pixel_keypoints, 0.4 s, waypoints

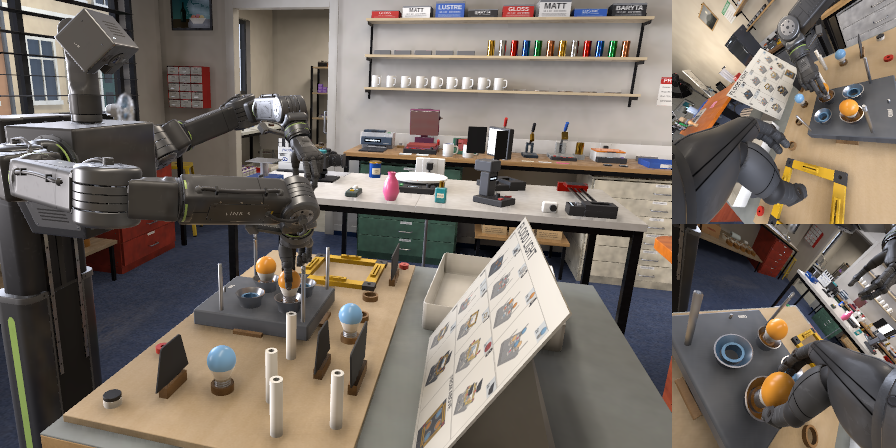R -93 107 998, -3 96 26, -9 -26 96, 45, tips 13 10 105, 20 68 105, 5 68 105, -8 34 56, -18 33 50. L -80 -95 1232, -3 97 25, -54 -23 81, 49, tips 13 -9 104, 20 -70 105, 5 -70 106, -8 -34 55, -18 -32 50. Base. Camera 476, 3 -97 -26

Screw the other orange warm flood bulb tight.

R452492501452587505453572496t499501500i500493500m500493500r500500499l500500500 L467366500459437502475445498t500500500i500500500m500500500r500500500l500500500 B500500500
